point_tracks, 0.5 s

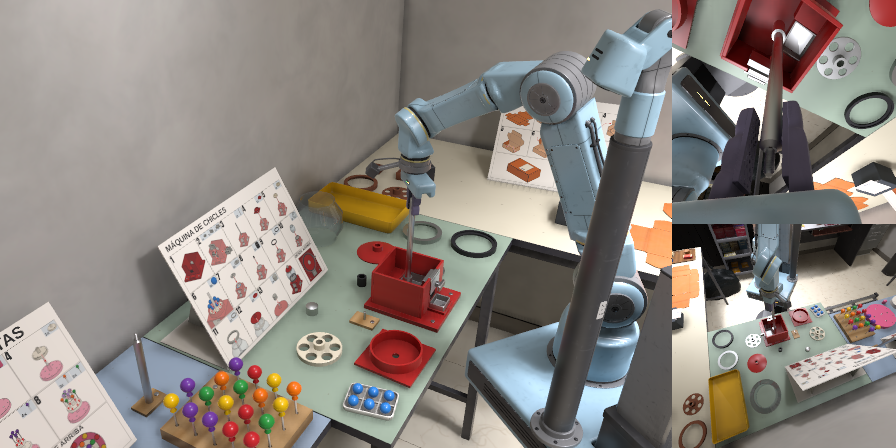R 169 -44 1380, -1 86 51, -24 -49 84, 20. Base. Camera 918, 0 -86 -50
0: (414.4, 154.0, 1.320)
1: (413.5, 207.5, 1.364)
2: (407.4, 199.2, 1.397)
base: (0.000, 0.000, 0.000)

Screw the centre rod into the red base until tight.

0: (411.1, 154.9, 1.316)
1: (416.7, 205.7, 1.371)
2: (399.0, 203.5, 1.380)
